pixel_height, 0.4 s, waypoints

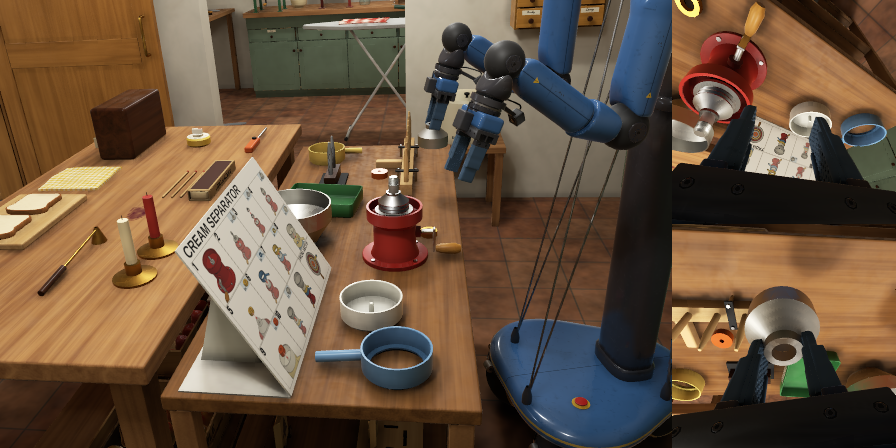R 234 459 1594, -26 97 -2, 10 1 -100, 37. L 223 432 1152, -37 92 -10, 25 0 -97, 56. Base. Camera 664, -2 42 91, 100 6 0

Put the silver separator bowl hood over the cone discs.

R421127234499469499463 L459169232 B500500500
